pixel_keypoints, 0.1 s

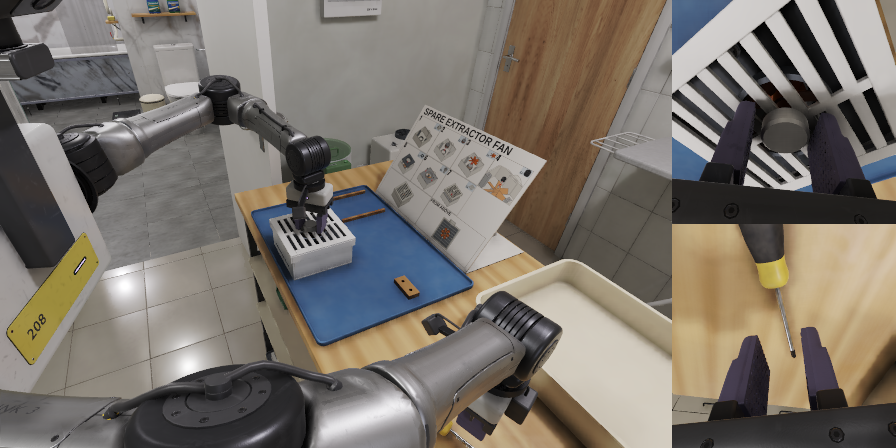R 197 265 512, -1 82 57, 68 -42 60, 28. L -59 -2 875, 0 82 57, -94 -20 27, 43. Base. Camera 598, 1 -82 -57

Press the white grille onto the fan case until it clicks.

R662705500 L472431500459493502490502497 B500500500
